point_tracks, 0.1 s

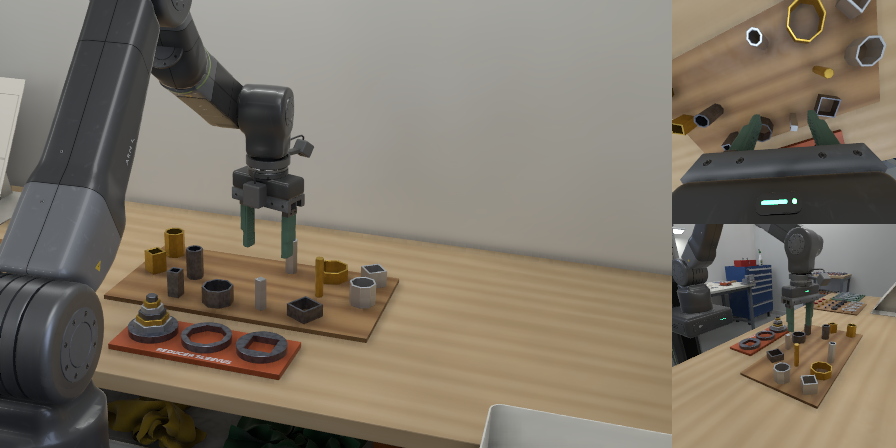R -111 33 1454, -3 93 37, 84 23 -50, 67. Base. Camera 1476, 3 -93 -37
0: (267.1, 173.1, 1.410)
1: (245.8, 237.0, 1.475)
2: (288.4, 249.6, 1.432)
base: (0.000, 0.000, 0.000)

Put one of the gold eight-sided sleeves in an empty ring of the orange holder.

0: (295.6, 167.0, 1.442)
1: (275.1, 229.1, 1.511)
2: (315.1, 242.4, 1.463)
